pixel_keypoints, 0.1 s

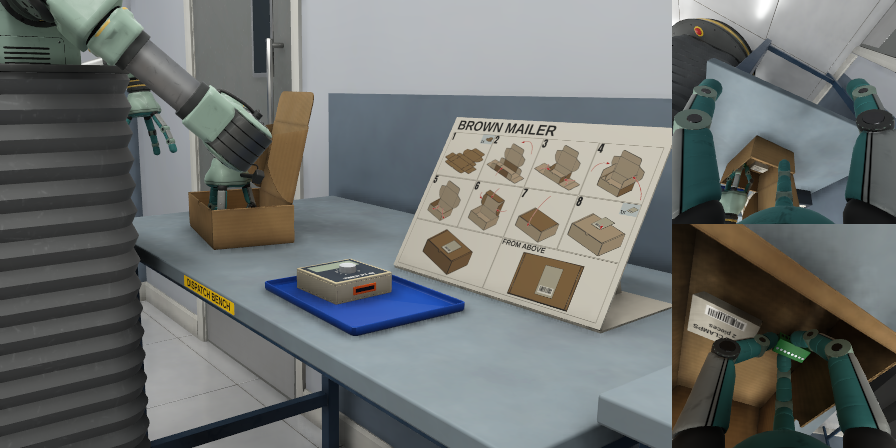R -226 7 1458, 0 98 20, -93 7 -36, 18, tips 0 -16 146, 15 9 147, -15 9 147. L -481 -188 1771, 12 99 12, -1 -12 99, 142, tips 0 82 147, 71 -41 147, -72 -41 146. Base. Camera 1125, 0 -98 -20

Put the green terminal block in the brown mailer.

R391425501399508499388509503t500507497i483494492m516496493 L306320500321389500305391500t500500500i500500500m500500500 B500500500
